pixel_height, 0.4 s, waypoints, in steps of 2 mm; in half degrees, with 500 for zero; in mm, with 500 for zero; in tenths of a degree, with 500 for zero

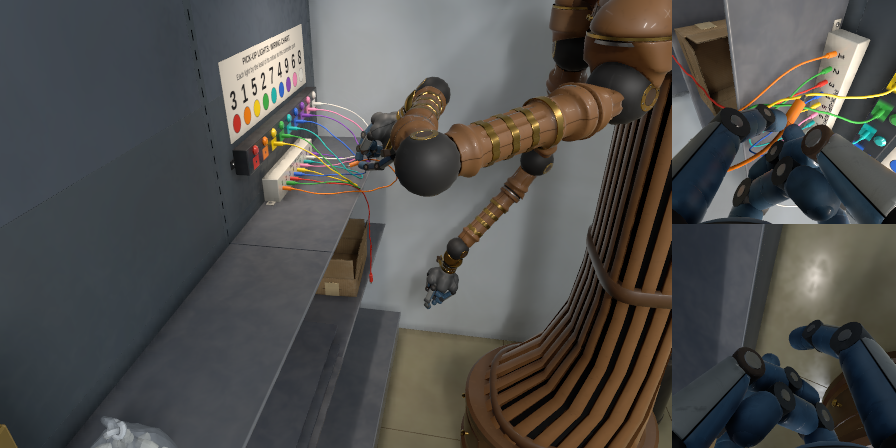R 322 1260 1603, -29 95 9, 68 27 -68, 0, tips 0 28 136, 20 1 179, 0 -25 92, -20 0 178. L 47 510 1290, -59 71 38, -75 -31 -59, 0, tips 0 -28 136, 10 0 178, 0 24 92, -10 0 178. Base. Camera 1641, -2 48 88, 100 5 0

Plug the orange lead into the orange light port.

R431302191500500500500t500507487i500499500m500501512r500500500 L356146585480526512500t500493486i485499491m500498512r515499491 B500500500
